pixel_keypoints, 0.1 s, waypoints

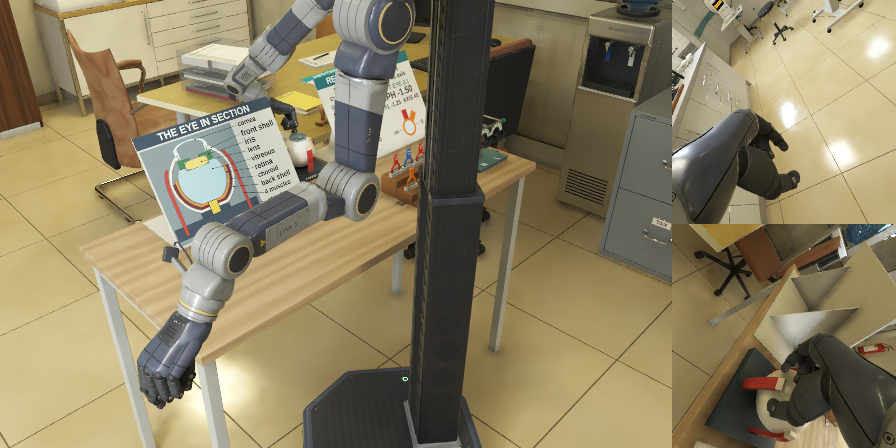R -153 -269 1952, 27 93 27, 75 -37 55, 25, tips 15 19 125, 15 74 125, 6 44 74, -10 41 65, -21 39 60. L -246 253 947, 2 85 53, 69 -40 61, 17, tips 15 -24 125, 15 -69 126, 7 -44 74, -10 -40 66, -21 -39 59. Base. Camera 891, -2 -85 -52

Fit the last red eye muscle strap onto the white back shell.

R438290487444351488454345486t500500500i500500500m500500499r500500499l499501499 L324658500347739499328758501t500501500i500500500m500500500r500500500l500500499 B500501500
